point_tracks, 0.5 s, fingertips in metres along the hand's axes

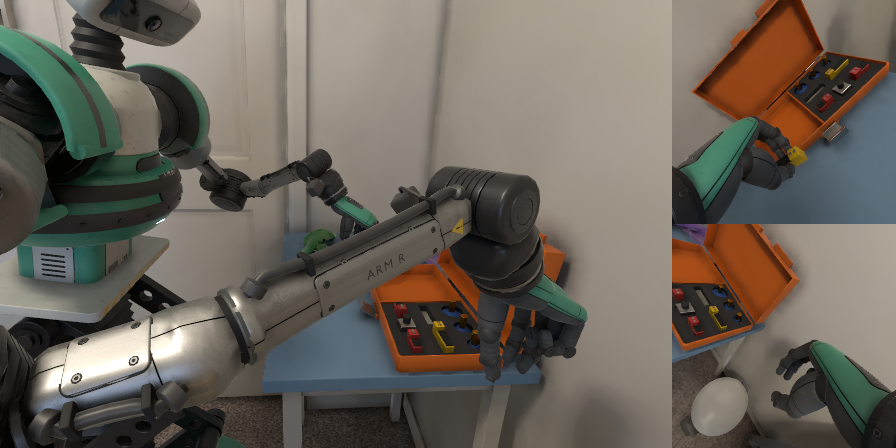R 185 151 404, -3 95 31, 86 -13 49, 24, tips 15 27 124, 24 66 125, 7 66 125, -10 41 66, -22 39 60. L 50 72 823, -3 95 30, -99 -6 10, 11, tips 15 -34 124, 24 -60 125, 6 -60 126, -10 -43 56, -22 -42 51. Base. Camera 1175, 3 -95 -31
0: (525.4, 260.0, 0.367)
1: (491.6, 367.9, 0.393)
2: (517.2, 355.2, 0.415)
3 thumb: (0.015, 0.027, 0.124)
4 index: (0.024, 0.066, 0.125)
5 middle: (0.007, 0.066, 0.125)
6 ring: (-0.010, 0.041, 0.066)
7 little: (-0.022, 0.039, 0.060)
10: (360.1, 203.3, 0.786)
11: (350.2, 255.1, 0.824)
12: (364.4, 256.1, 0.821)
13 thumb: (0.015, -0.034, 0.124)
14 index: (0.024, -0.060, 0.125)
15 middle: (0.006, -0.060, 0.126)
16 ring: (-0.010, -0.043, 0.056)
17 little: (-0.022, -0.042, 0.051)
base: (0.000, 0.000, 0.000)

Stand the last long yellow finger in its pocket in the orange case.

0: (525.2, 260.0, 0.367)
1: (491.3, 367.8, 0.393)
2: (516.9, 355.1, 0.414)
6 ring: (-0.010, 0.041, 0.065)
7 little: (-0.021, 0.039, 0.060)
10: (399.8, 212.3, 0.717)
11: (390.3, 268.9, 0.753)
12: (400.1, 269.1, 0.753)
13 thumb: (0.016, -0.045, 0.121)
14 index: (0.023, -0.055, 0.124)
15 middle: (0.006, -0.054, 0.123)
17 little: (-0.021, -0.041, 0.051)
